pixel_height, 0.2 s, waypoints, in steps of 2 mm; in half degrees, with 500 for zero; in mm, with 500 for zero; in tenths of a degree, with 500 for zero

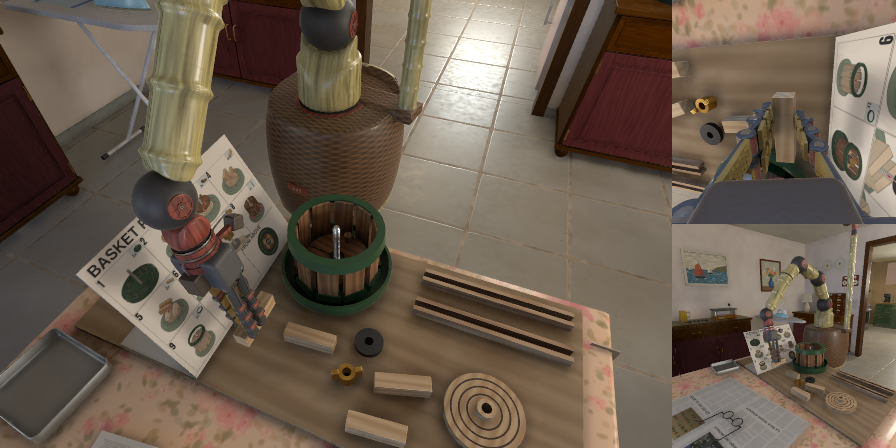R -162 630 381, 24 97 -7, -89 25 38, 27. Base. Camera 1519, 0 71 70, 100 0 0

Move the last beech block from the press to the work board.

R247335417499500501490 B500499500
